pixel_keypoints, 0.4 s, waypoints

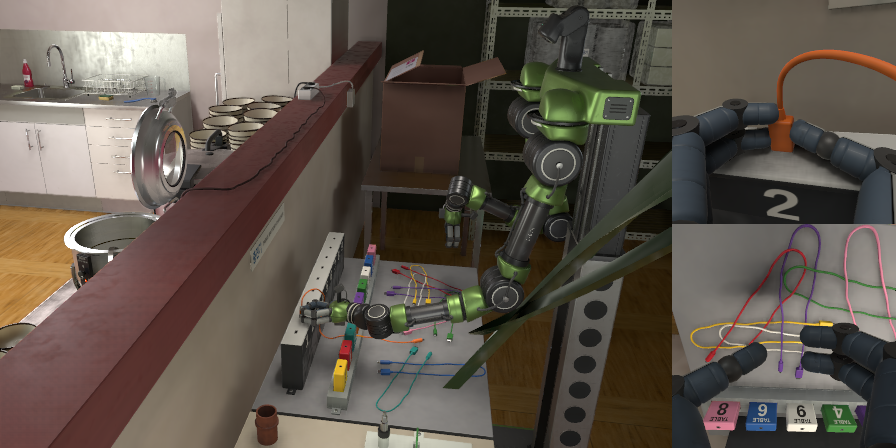R 397 73 2167, -2 93 37, 1 37 -93, 25, tips 0 -22 130, 12 20 130, -12 20 130. L -105 249 1785, -100 -2 -3, -2 -24 97, 9, tips 0 12 126, 12 -12 130, -12 -15 131. Base. Camera 1097, 1 -92 -39

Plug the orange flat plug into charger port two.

R614482500610525502613534498t500500500i500501500m500501500 L504629500463627498463630503t500488493i500512494m500515492 B500500500
